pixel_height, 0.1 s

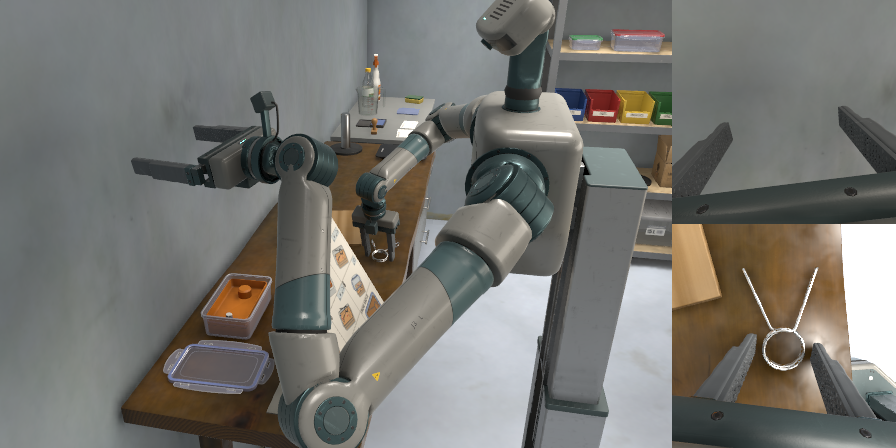R 118 890 1587, 12 95 27, 91 0 -41, 66. L -267 314 914, -86 8 51, 50 -9 86, 128. Base. Camera 907, -1 44 90, 100 2 0

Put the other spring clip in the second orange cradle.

R379253017500500500460 L172148593 B500500500
